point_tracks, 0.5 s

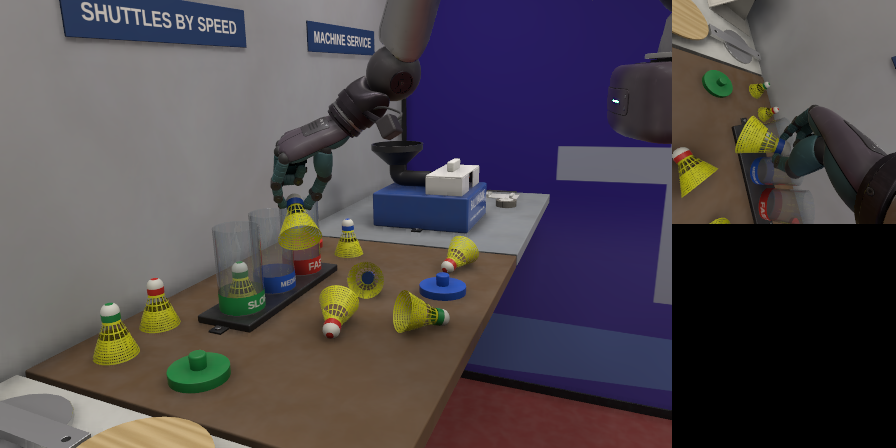R -61 -35 831, -17 83 54, -96 -3 -27, 12, tips 15 28 124, 15 66 125, 7 43 69, -10 41 61, -21 40 55. Base. Camera 1172, -4 -97 -25
0: (306.1, 127.8, 0.767)
1: (304.8, 200.7, 0.835)
2: (284.4, 199.9, 0.827)
3: (0.015, 0.028, 0.124)
4: (0.015, 0.066, 0.125)
5: (0.007, 0.043, 0.069)
6: (-0.010, 0.041, 0.061)
7: (-0.021, 0.040, 0.055)
base: (0.000, 0.000, 0.000)

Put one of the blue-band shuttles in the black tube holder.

0: (287.1, 114.3, 0.818)
1: (275.5, 164.6, 0.915)
2: (264.1, 165.3, 0.907)
3: (0.016, 0.032, 0.123)
4: (0.016, 0.063, 0.124)
base: (0.000, 0.000, 0.001)
